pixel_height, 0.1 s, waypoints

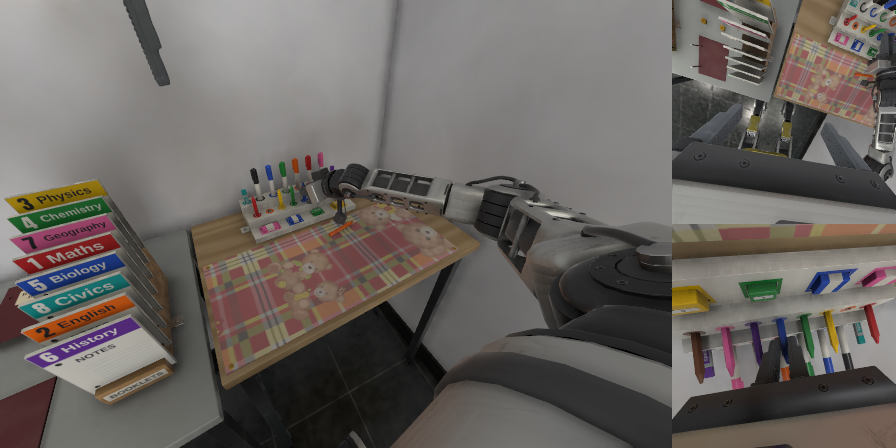R -85 382 606, -61 50 62, -71 0 -70, 12. L -219 40 241, 0 100 0, 81 0 58, 110. Base. Head -36 40. Camera 459, 0 64 77, 100 0 0

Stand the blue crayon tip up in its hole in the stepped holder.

R305189078501500499508 L076077419 B499500500 E500499
